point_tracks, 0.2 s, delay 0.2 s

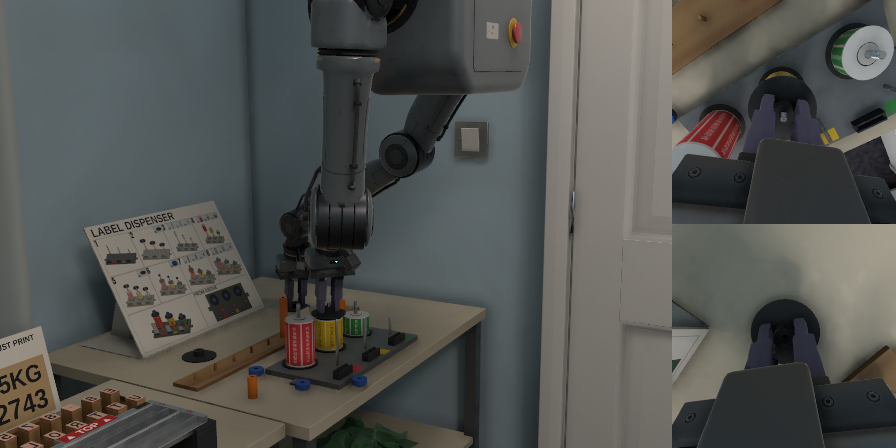R -102 192 2007, -5 93 37, 95 -8 31, 21. L -17 166 1661, -5 93 37, 95 -7 30, 21. Base. Camera 1347, -2 -98 -18
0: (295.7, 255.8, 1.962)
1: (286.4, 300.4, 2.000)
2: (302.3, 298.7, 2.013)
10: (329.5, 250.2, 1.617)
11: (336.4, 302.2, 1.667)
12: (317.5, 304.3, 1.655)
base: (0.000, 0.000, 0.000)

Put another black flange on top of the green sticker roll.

0: (295.5, 239.5, 1.953)
1: (290.2, 284.2, 1.995)
2: (298.0, 283.4, 2.001)
10: (330.0, 252.7, 1.618)
11: (339.4, 304.4, 1.670)
12: (314.6, 306.9, 1.654)
